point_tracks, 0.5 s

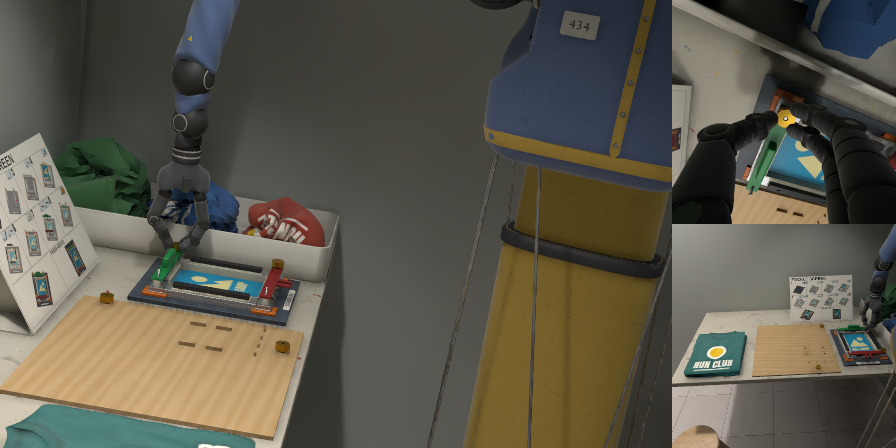R -341 35 2298, -14 95 28, 96 6 27, 12, tips 0 -19 176, 15 17 178, -15 14 177. Camera 803, 15 -95 -28
0: (182.1, 186.1, 2.264)
1: (169.0, 239.0, 2.293)
2: (183.9, 239.9, 2.302)
3: (0.000, -0.019, 0.176)
4: (0.015, 0.017, 0.178)
5: (-0.015, 0.014, 0.177)

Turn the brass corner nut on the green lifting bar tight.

0: (182.6, 185.3, 2.267)
1: (174.0, 237.2, 2.307)
2: (179.8, 240.1, 2.294)
3: (0.000, 0.004, 0.165)
4: (0.015, -0.002, 0.170)
5: (-0.015, -0.001, 0.171)
